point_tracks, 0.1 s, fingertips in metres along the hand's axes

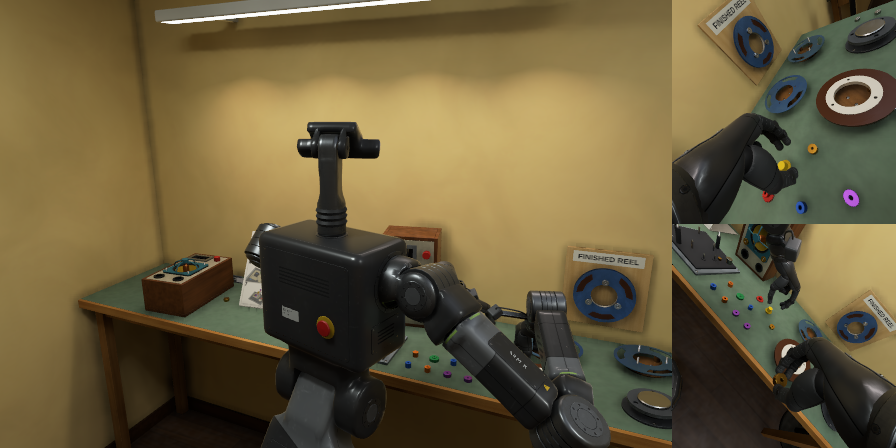R 454 335 1253, 3 96 27, 17 -27 95, 14, tips 15 33 124, 24 63 125, 5 63 125, -10 43 55, -22 42 51. L 423 327 1533, 7 98 21, -91 15 -38, 35, tips 15 -22 124, 24 -72 125, 7 -72 125, -10 -40 66, -21 -39 60. Base. Camera 836, -2 -96 -26
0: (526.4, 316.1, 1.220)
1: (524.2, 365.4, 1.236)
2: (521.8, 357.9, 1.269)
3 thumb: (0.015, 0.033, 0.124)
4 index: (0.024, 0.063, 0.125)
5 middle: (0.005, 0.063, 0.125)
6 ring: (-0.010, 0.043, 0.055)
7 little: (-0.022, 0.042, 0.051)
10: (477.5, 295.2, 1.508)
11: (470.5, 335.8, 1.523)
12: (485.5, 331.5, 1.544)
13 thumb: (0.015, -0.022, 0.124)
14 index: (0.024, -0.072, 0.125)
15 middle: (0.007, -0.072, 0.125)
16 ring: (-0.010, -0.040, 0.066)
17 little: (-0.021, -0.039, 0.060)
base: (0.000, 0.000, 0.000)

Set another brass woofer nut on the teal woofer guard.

0: (526.3, 316.1, 1.221)
1: (523.7, 363.8, 1.243)
2: (522.3, 359.4, 1.262)
3 thumb: (0.016, 0.044, 0.120)
4 index: (0.023, 0.058, 0.124)
5 middle: (0.005, 0.057, 0.123)
10: (491.2, 303.5, 1.496)
11: (481.7, 343.2, 1.517)
12: (497.4, 339.6, 1.535)
16 ring: (-0.010, -0.041, 0.066)
